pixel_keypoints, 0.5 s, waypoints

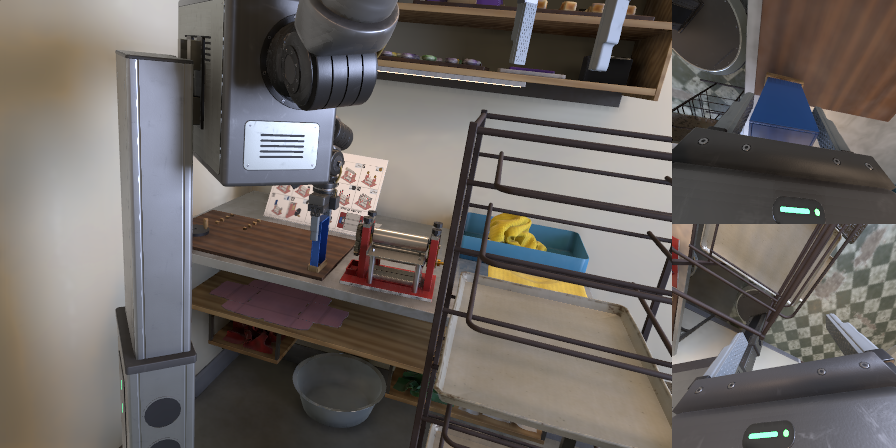R 269 -204 603, -10 94 32, 45 33 -83, 110. L -46 23 1426, -10 94 32, 33 -27 90, 80. Base. Camera 1423, 10 -94 -32

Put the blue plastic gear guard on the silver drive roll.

R743112500 L487452500487506489479516512 B500500500
